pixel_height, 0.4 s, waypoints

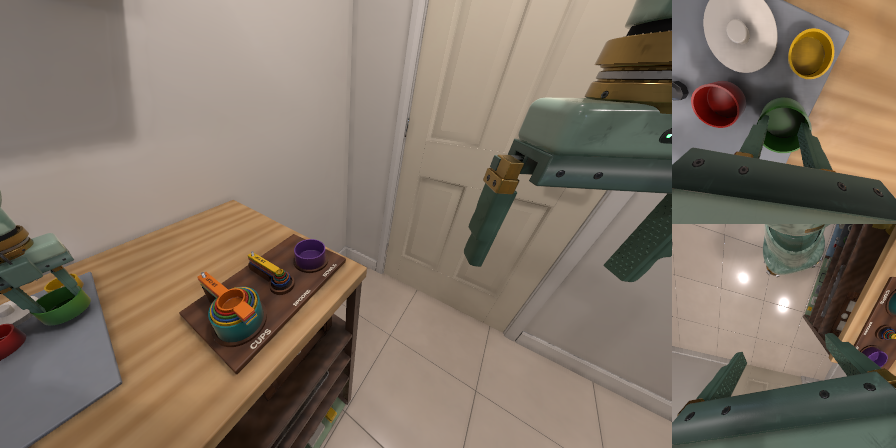R 188 134 149, 0 100 0, -99 0 15, 110. L -534 360 277, 1 100 1, 58 -1 82, 41. Base. Camera 412, 0 55 83, 100 0 0

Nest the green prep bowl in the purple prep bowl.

R548256278 L044287086500500500503 B500500500
